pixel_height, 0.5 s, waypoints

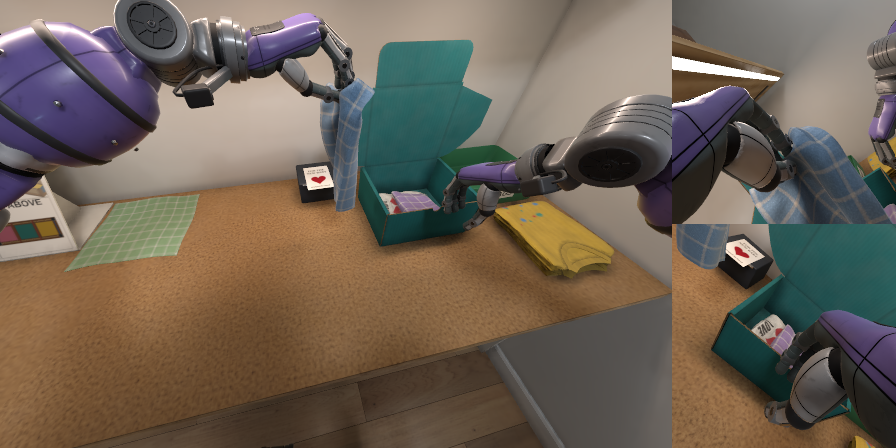R 240 301 314, -1 100 1, -34 -1 94, 32, tips 15 23 124, 21 71 125, 4 70 125, -13 71 122. L 8 107 384, 65 70 30, -70 70 -13, 0, tips 16 -42 123, 21 -56 125, 4 -57 125, -12 -51 122. Base. Head 0 46. Camera 463, 0 72 70, 100 0 0

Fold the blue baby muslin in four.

R459215162t500499500i500500500m500499500 L341092356t500490496i499507497m500504499r500500500 B536424477 E500501
